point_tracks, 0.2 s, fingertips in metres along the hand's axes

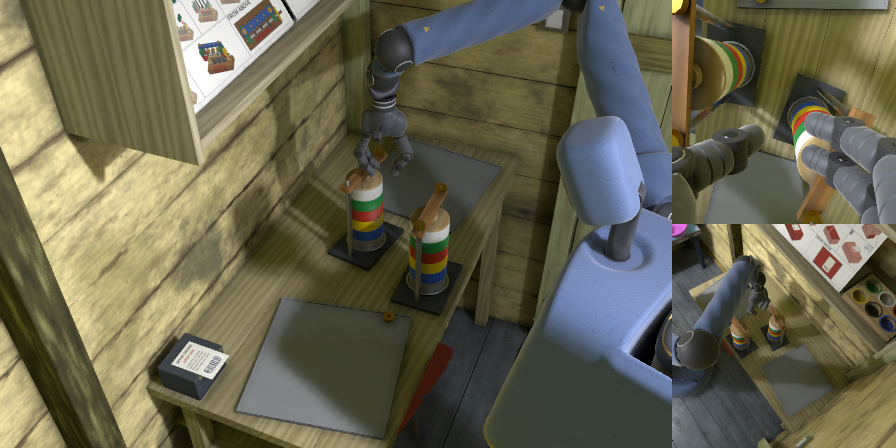R 118 -142 1825, 4 75 66, -96 -16 25, 31, tips 0 -27 176, 15 26 178, -15 26 178. Base. Camera 1432, -5 -76 -65
0: (382.4, 125.6, 1.745)
1: (392.4, 167.5, 1.818)
2: (372.4, 164.5, 1.831)
3 thumb: (0.000, -0.027, 0.176)
4 index: (0.015, 0.026, 0.178)
5 middle: (-0.015, 0.026, 0.178)
base: (0.000, 0.000, 0.000)

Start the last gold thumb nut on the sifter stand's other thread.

0: (383.5, 138.4, 1.705)
1: (394.3, 180.1, 1.779)
2: (373.3, 178.9, 1.787)
5 middle: (-0.015, 0.025, 0.178)
